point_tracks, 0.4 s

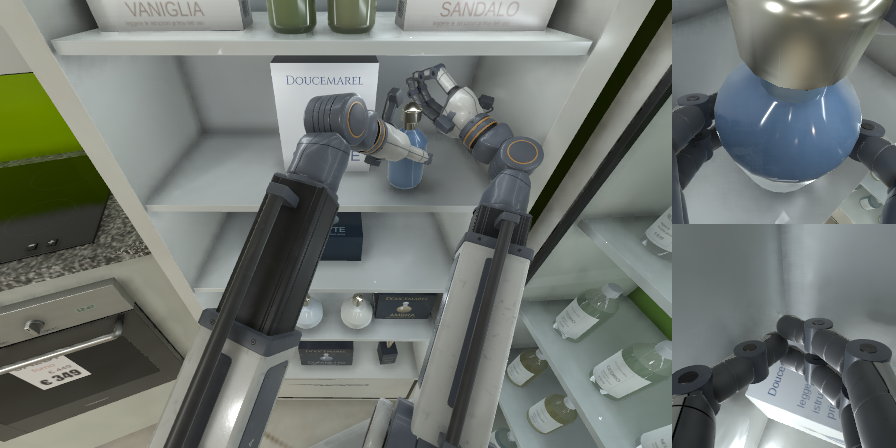R 161 -285 558, -55 -75 37, 0 44 90, 0, tips 0 -6 142, 12 4 146, -12 4 146. L 143 -144 569, 59 -3 81, 74 43 -52, 63, tips 0 42 145, 12 -37 146, -12 -40 146. Camera 648, 0 -74 -67
0: (459.8, 116.1, 0.514)
1: (417.9, 74.3, 0.549)
2: (415.3, 83.4, 0.567)
3: (0.000, -0.006, 0.142)
4: (0.012, 0.004, 0.146)
5: (-0.012, 0.004, 0.146)
10: (378.7, 139.3, 0.472)
11: (424.7, 158.2, 0.547)
12: (389.0, 145.8, 0.590)
13: (0.000, 0.042, 0.145)
14: (0.012, -0.037, 0.146)
15: (-0.012, -0.040, 0.146)

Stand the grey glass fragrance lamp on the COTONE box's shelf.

0: (459.8, 116.0, 0.514)
1: (417.9, 74.3, 0.549)
2: (415.3, 83.3, 0.567)
3: (0.000, 0.005, 0.136)
4: (0.012, -0.006, 0.141)
5: (-0.012, -0.007, 0.141)
10: (382.5, 135.4, 0.470)
11: (421.1, 159.3, 0.554)
12: (392.1, 148.3, 0.588)
13: (0.000, 0.014, 0.140)
14: (0.012, -0.017, 0.142)
15: (-0.012, -0.017, 0.142)
